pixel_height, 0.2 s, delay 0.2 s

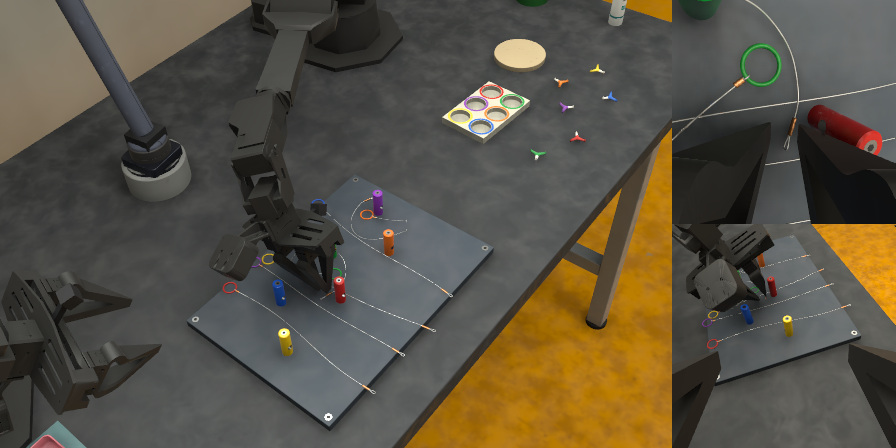R -247 626 465, 65 58 49, 57 6 -82, 66. L -76 801 653, 30 93 -22, 70 -37 -61, 14. Camera 819, -5 72 69, 100 7 0

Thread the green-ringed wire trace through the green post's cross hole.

R133327193500500500500 L322272032500480509500
